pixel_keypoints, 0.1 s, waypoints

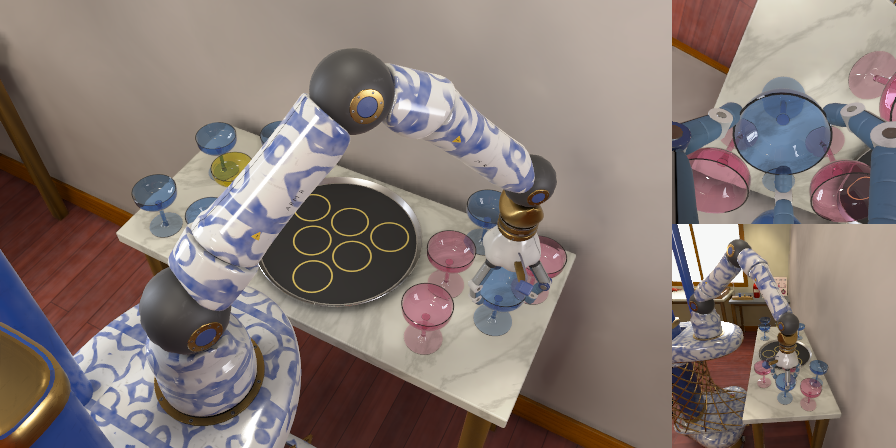R 283 105 1097, 4 66 75, -87 -35 35, 79, tips 0 -49 146, 41 23 146, -41 23 146. Base. Camera 1011, -3 -66 -75

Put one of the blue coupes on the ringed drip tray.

R680494467691579472643551468t500511499i484492497m515492497 B500500500
